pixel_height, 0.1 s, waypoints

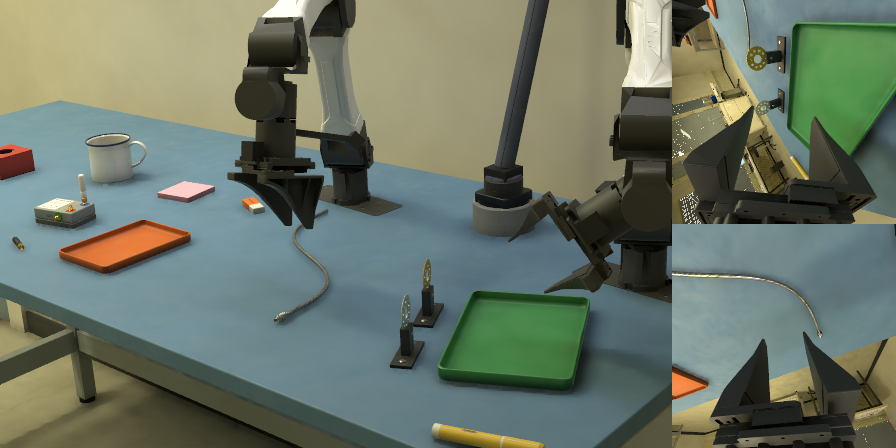R -86 535 1526, -9 97 -25, 63 -14 -76, 48. L 218 533 1310, -80 59 14, 52 78 -35, 75. Camera 634, -2 34 94, 100 6 0

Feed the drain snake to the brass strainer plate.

R304229090498494506496 L533260102500500500500
